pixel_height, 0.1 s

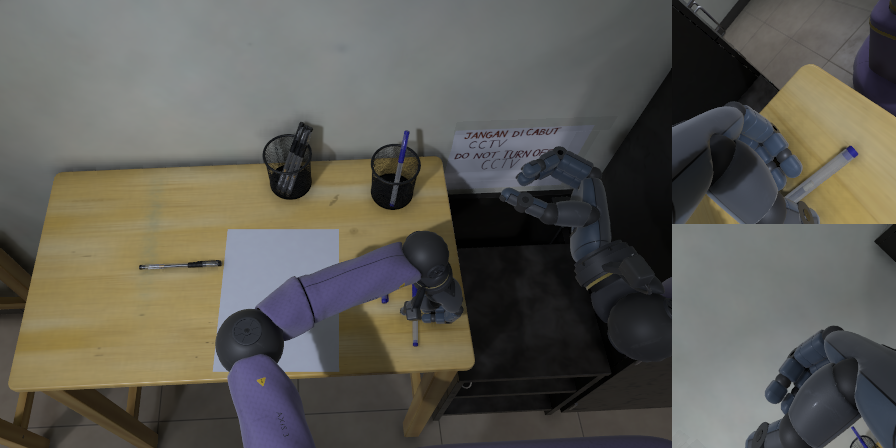R 208 550 381, -87 -7 48, 49 -6 87, 19, tips 19 1 106, 26 36 98, 7 36 98. L 153 1005 389, -37 93 3, -93 -37 5, 21, tips 17 -2 105, 26 -38 98, 7 -38 98. Camera 1012, -1 87 50, 100 1 0

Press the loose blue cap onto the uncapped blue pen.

R531176451503496493499t500499500i500500500m500499500 L428309028500503501501t500500500i500500500m500500500
